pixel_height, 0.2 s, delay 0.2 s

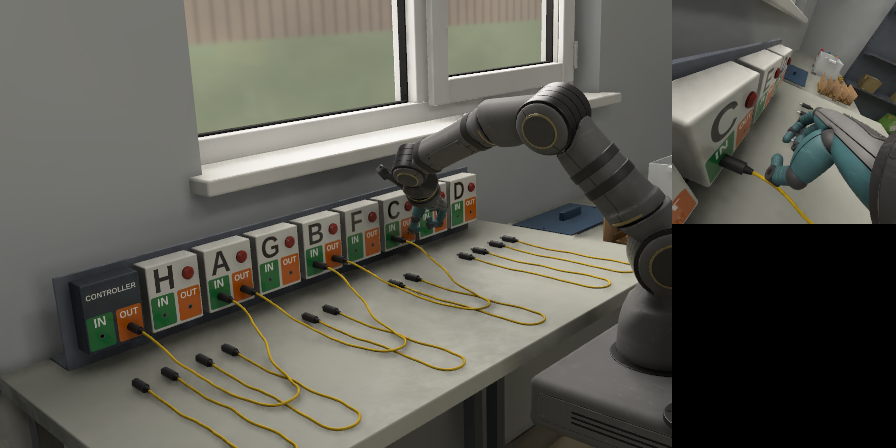R 154 416 1482, -25 91 34, 80 0 59, 11, tips 15 22 90, 15 56 92, 5 36 62. Base. Camera 487, -2 25 97, 100 6 0

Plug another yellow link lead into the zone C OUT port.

R474222071502499502499t499501500i500500500m500500501 B500500500
